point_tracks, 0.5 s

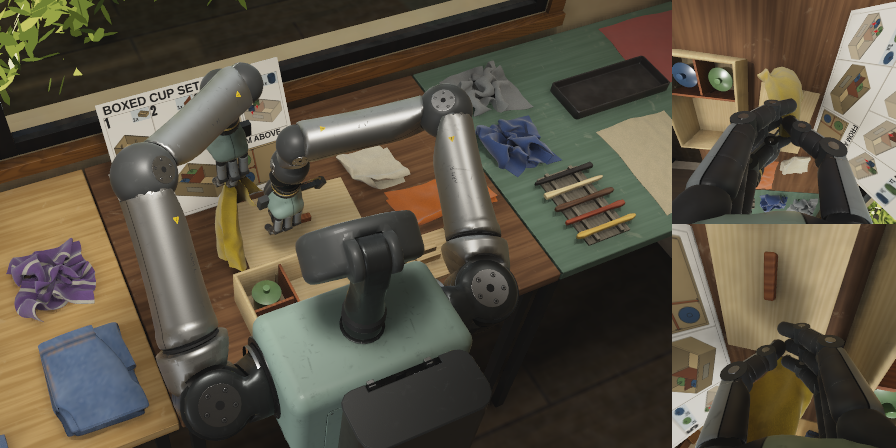R -128 -8 1863, -17 46 87, 50 80 -33, 0, tips 0 -7 145, 23 2 146, 0 8 148, -23 2 146. L -217 -95 1707, -5 62 79, -48 -71 52, 0, tips 0 7 145, 23 4 144, 0 -9 149, -23 4 145. Base. Camera 1554, 5 -62 -78
0: (282.5, 192.3, 1.759)
1: (274.1, 215.9, 1.867)
2: (278.4, 223.2, 1.860)
3: (0.000, -0.007, 0.145)
4: (0.023, 0.002, 0.146)
5: (0.000, 0.008, 0.148)
6: (-0.023, 0.002, 0.146)
10: (223.4, 133.6, 1.613)
11: (224.3, 172.1, 1.713)
12: (228.4, 178.8, 1.702)
13: (0.000, 0.007, 0.145)
14: (0.023, 0.004, 0.144)
15: (0.000, -0.009, 0.149)
16: (-0.023, 0.004, 0.145)
base: (0.000, 0.000, 0.000)

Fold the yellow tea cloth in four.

0: (282.6, 192.2, 1.759)
1: (274.3, 215.8, 1.867)
2: (278.6, 223.1, 1.860)
3: (0.000, -0.004, 0.144)
5: (0.000, 0.004, 0.147)
10: (222.3, 135.4, 1.615)
11: (223.3, 173.7, 1.715)
12: (227.5, 180.6, 1.704)
13: (0.000, -0.002, 0.141)
14: (0.023, 0.004, 0.145)
15: (0.000, 0.002, 0.145)
